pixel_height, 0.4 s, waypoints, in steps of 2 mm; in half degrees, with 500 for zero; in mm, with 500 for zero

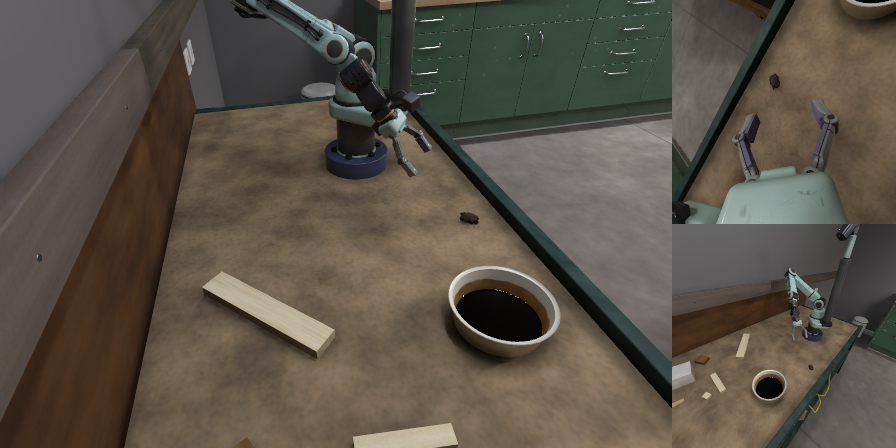R 148 395 739, 60 79 -13, -48 23 -85, 66. Camera 1293, -2 60 80, 100 4 0

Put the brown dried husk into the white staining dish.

R460200394466463484500
